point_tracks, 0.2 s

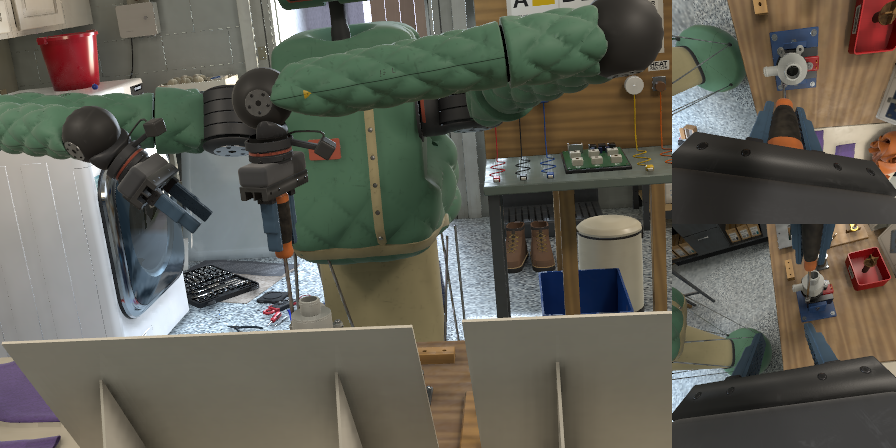R -217 -9 1416, 78 62 7, -14 28 -95, 55. L -79 22 1332, 11 96 27, -49 29 -82, 29. Camera 584, -12 -96 -27
0: (135.6, 168.9, 1.407)
1: (203.2, 210.6, 1.451)
2: (189.3, 223.8, 1.380)
10: (270.6, 158.7, 1.300)
11: (272.4, 243.3, 1.312)
12: (290.2, 233.3, 1.352)

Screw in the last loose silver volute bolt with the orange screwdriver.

0: (135.5, 169.0, 1.407)
1: (203.0, 210.6, 1.451)
2: (189.2, 223.8, 1.380)
10: (270.7, 160.3, 1.300)
11: (277.5, 241.8, 1.324)
12: (286.0, 237.8, 1.340)
